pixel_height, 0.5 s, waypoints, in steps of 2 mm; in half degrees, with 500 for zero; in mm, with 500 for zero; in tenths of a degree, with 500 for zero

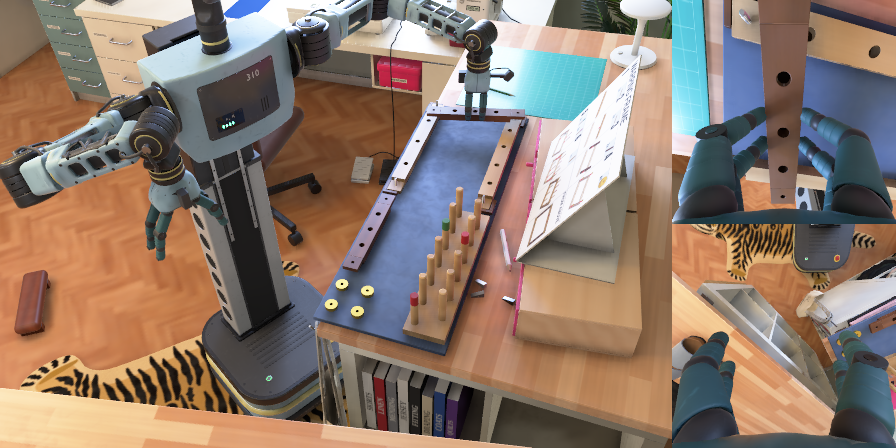R -349 832 887, 0 100 0, 79 0 62, 112, tips 19 -66 131, 19 66 131, -19 66 131, -19 -66 131. L 287 1057 1528, 0 100 -1, -19 -1 -98, 30, tips 19 22 130, 19 -24 131, -19 -24 131, -19 23 130. Base. Camera 2049, -6 69 73, 100 9 0

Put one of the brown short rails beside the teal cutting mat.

R186230609500500500500t500500500i500500500m500500500r500500500 L477104492501524499485t500484495i500526490m500526490r500475490 B500500500
